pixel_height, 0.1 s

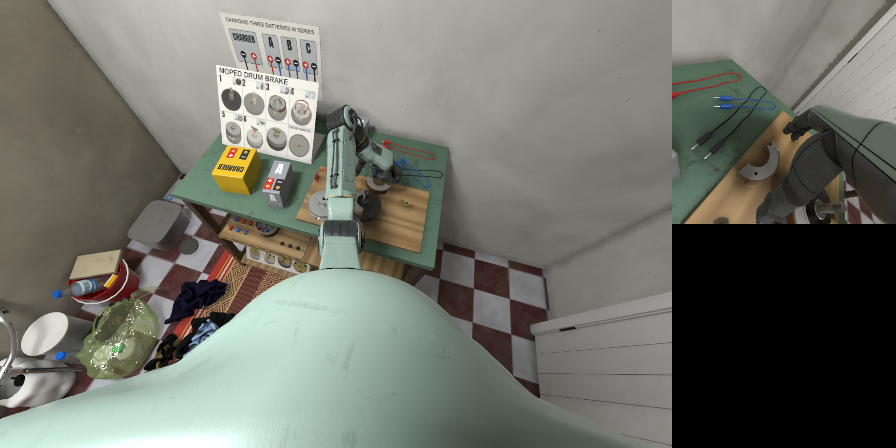R 143 678 607, 1 100 3, 98 0 -18, 115, tips 19 -13 147, 31 126 149, 8 126 150, -13 48 79. Camera 772, 0 86 51, 100 0 0

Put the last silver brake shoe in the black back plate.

R376173091498519500500t500500500i500500500m500500500r500500500
